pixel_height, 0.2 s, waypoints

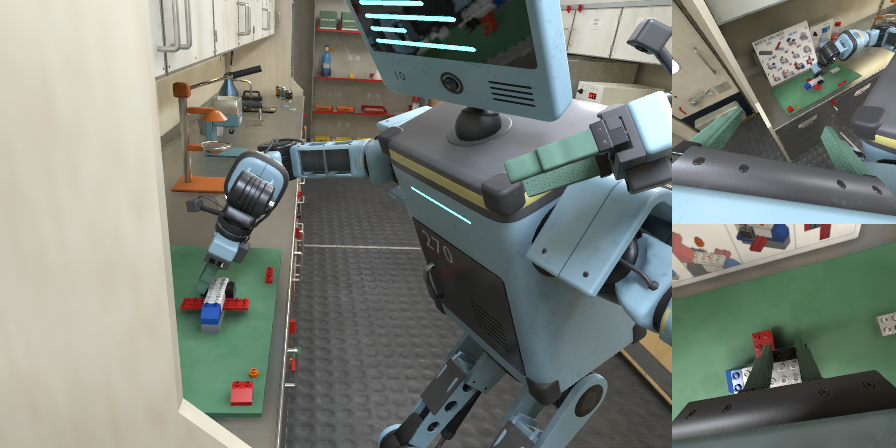R -235 487 832, -45 89 -3, -6 0 100, 30. L 202 134 463, -81 50 29, 50 36 79, 110. Base. Camera 551, 2 39 92, 100 -5 0

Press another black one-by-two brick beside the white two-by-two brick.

R203283059500500500470 L528177417
